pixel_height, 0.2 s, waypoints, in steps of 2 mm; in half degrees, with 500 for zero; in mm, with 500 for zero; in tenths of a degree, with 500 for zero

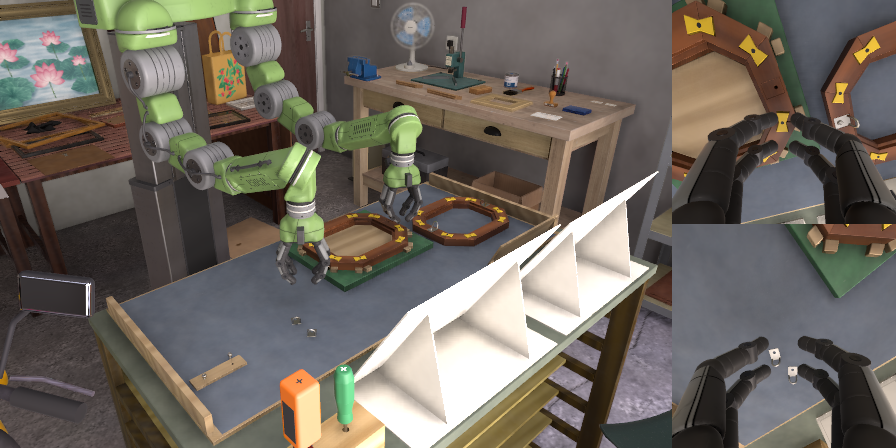R -81 649 1013, 0 100 0, 100 0 0, 32, tips 19 -24 147, 18 23 146, -18 24 146, -18 -24 147. L 162 662 1320, 0 100 0, 95 0 32, 13, tips 19 14 146, 18 -15 146, -18 -14 146, -18 14 146. Base. Camera 1633, -1 46 89, 100 2 0

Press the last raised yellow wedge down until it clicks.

R303273492500500500501t500500500i500500500m500500500r500500499 L399215484500500500497t500498500i500503500m500502500r500498500 B500500500
